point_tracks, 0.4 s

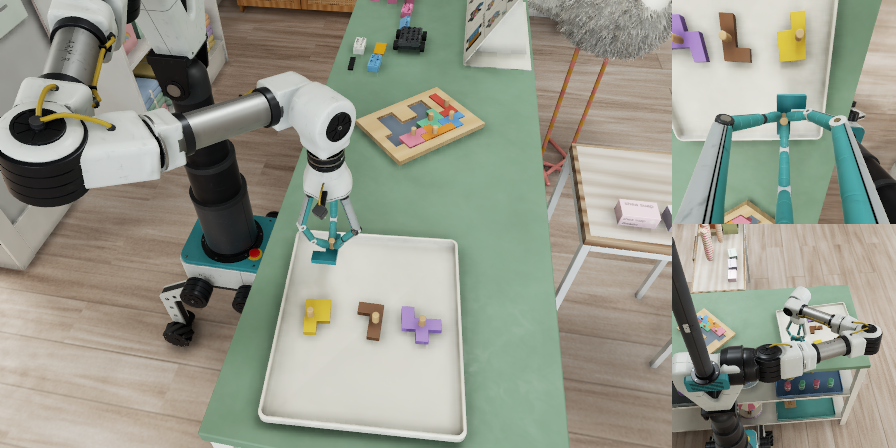R -8 33 986, 4 66 75, -79 -44 43, 7, tips 0 -10 198, 8 5 198, -8 5 198. Base. Camera 1660, -3 -66 -75
0: (327.8, 196.2, 0.897)
1: (336.4, 243.8, 0.981)
2: (325.3, 237.5, 0.992)
3: (0.000, -0.010, 0.198)
4: (0.008, 0.005, 0.198)
5: (-0.008, 0.005, 0.198)
base: (0.000, 0.000, 0.000)

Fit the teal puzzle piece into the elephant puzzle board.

0: (343.1, 155.3, 0.935)
1: (347.9, 207.5, 1.014)
2: (340.7, 195.8, 1.036)
3: (0.000, 0.008, 0.191)
4: (-0.015, -0.010, 0.186)
5: (0.015, -0.009, 0.186)
